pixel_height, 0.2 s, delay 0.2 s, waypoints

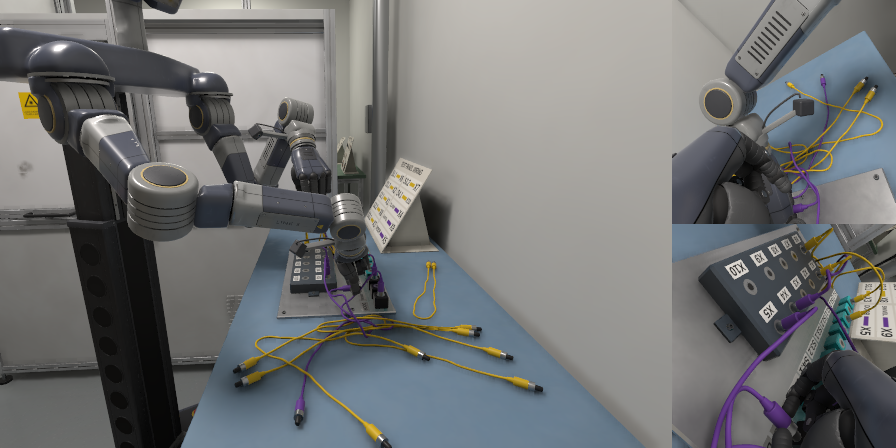R 37 368 767, 26 96 4, -16 0 99, 2, tips 18 34 106, 19 59 108, 7 44 63, -10 42 57, -22 41 52. L -70 184 804, 0 100 0, -35 0 94, 13, tips 15 -27 124, 16 -67 125, 6 -43 74, -10 -40 66, -21 -39 60. Base. Camera 405, 0 26 96, 100 1 0

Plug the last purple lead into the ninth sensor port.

R354290039500500500498t501503498i501496498m500499500r500501501l501500500 L305209221499499500499t500500500i500500500m500500499r500500500l500500500 B500500500
